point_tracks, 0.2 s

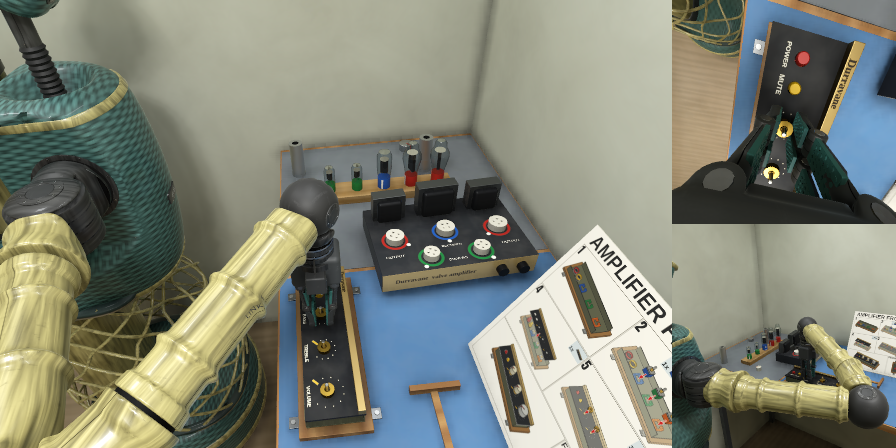R -28 152 783, 5 76 64, 100 -7 1, 18. Base. Camera 685, -5 -76 -64
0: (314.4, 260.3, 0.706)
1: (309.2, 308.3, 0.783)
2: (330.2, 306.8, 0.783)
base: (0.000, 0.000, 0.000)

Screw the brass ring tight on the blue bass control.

0: (314.2, 260.4, 0.706)
1: (304.9, 308.6, 0.783)
2: (334.1, 306.5, 0.784)
